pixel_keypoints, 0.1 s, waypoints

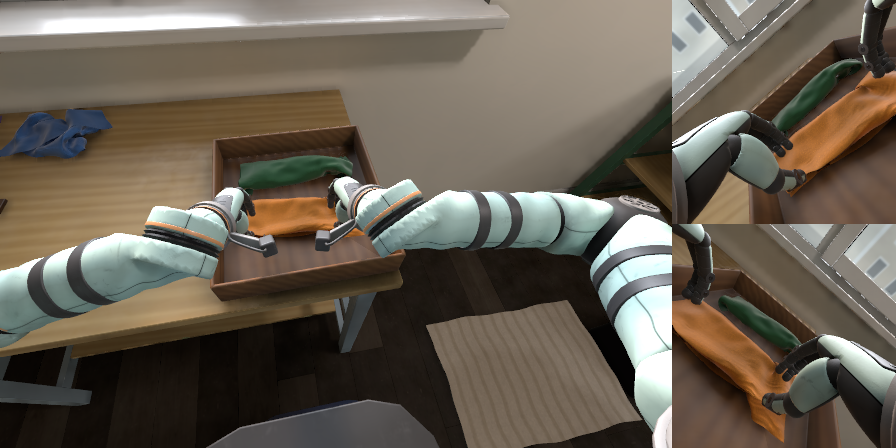R 0 -18 526, -23 42 88, -17 -90 39, 27, tips 13 20 104, 18 60 105, 4 59 105. L -149 -2 511, 8 38 92, 17 91 -39, 28, tips 13 -19 104, 18 -59 106, 4 -60 105. Base. Camera 492, 5 -54 -84

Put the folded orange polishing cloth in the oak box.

R526366428508467428503428442t500500500i500500500m500500500 L360388405397486409397444425t500499500m500500500 B500499500
